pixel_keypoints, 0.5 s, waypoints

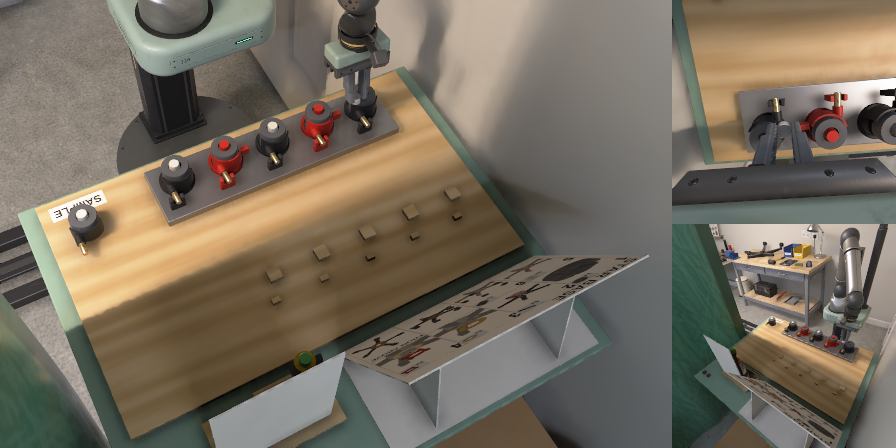R 38 -246 1401, 0 63 78, -87 38 -30, 17. Camera 1988, 7 -50 -86

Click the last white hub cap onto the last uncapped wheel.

R529213518534285516522293518
